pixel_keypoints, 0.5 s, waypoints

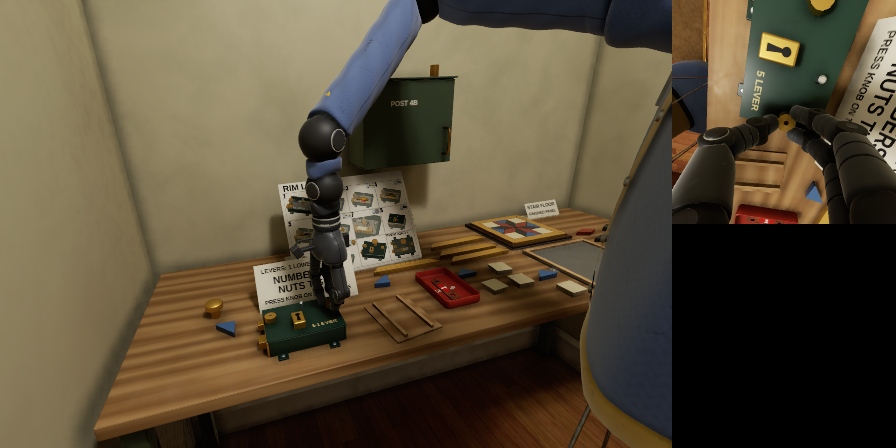R -11 173 763, 5 94 34, -46 -29 84, 11, tips 0 -18 175, 15 17 177, -15 14 177. Base. Camera 484, -5 -94 -34

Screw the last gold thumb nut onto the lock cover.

R490541501492615507495609495t500521491i500482492m500484493 B500500500
